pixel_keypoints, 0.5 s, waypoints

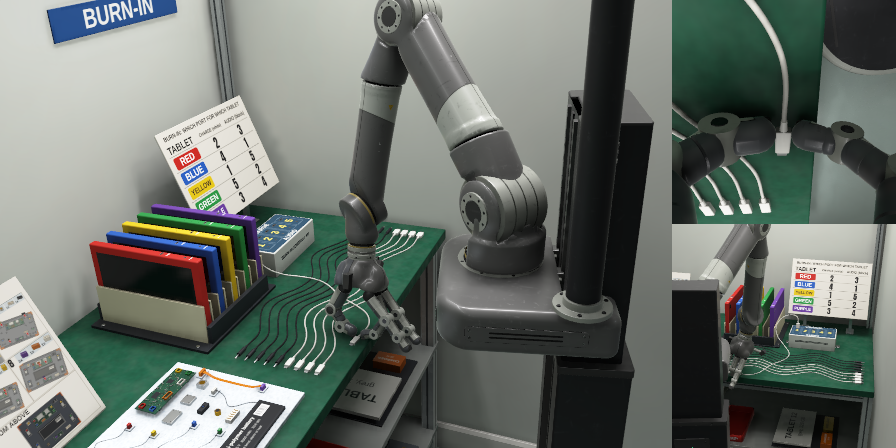R 49 242 1513, -3 98 19, 86 12 -49, 10, tips 0 -18 158, 30 122 160, 0 15 160, -30 125 156. Base. Camera 854, -6 -91 -41

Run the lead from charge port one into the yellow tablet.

R523584502517663499526666502t500504499i500502499m500492498r500498502 B500500500
